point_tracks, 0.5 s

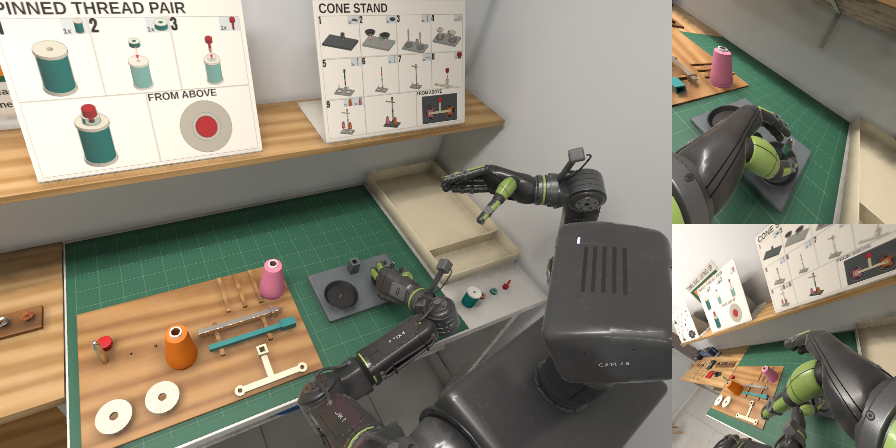R 257 -51 812, -87 48 -6, -42 -68 60, 96, tips 15 -12 123, 21 106 124, 4 106 125, -13 107 122, -28 104 102. L 146 115 1046, 11 -20 97, 97 25 -5, 34, tips 15 -22 124, 23 -71 126, 6 -71 126, -10 -40 66, -21 -39 60. Base. Camera 1681, 14 -70 -70
0: (513.7, 169.5, 0.819)
1: (481.2, 217.4, 0.777)
2: (446.2, 179.9, 0.847)
3: (0.015, -0.012, 0.123)
4: (0.021, 0.106, 0.124)
5: (0.004, 0.106, 0.125)
6: (-0.013, 0.107, 0.122)
7: (-0.028, 0.104, 0.102)
10: (393.0, 283.6, 0.929)
11: (401.6, 270.3, 1.044)
12: (381.2, 265.0, 1.047)
13: (0.015, -0.022, 0.124)
14: (0.023, -0.071, 0.126)
15: (0.006, -0.071, 0.126)
16: (-0.010, -0.040, 0.066)
17: (-0.021, -0.039, 0.060)
base: (0.000, 0.000, 0.000)

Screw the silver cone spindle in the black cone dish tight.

0: (513.8, 169.4, 0.819)
1: (481.3, 217.4, 0.777)
2: (446.2, 179.9, 0.847)
10: (392.9, 283.5, 0.929)
11: (397.9, 269.3, 1.045)
12: (384.8, 265.9, 1.047)
13: (0.015, -0.029, 0.124)
14: (0.023, -0.059, 0.125)
15: (0.006, -0.061, 0.125)
16: (-0.010, -0.041, 0.065)
17: (-0.021, -0.039, 0.059)
